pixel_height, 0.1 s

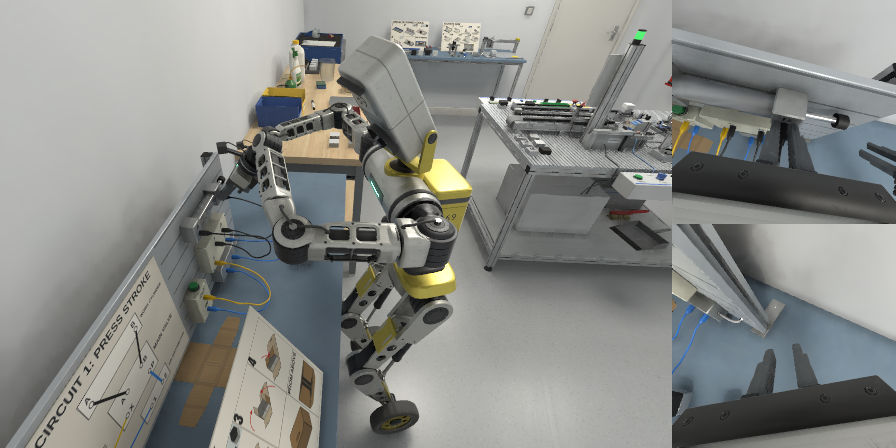R -318 677 1050, -47 79 -39, -64 -1 77, 24. L -304 540 802, -67 74 3, 5 0 100, 12. Base. Camera 834, 2 62 78, 100 -2 0

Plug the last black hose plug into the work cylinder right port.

R244186157500500500516 L223193294500500500512 B500500500
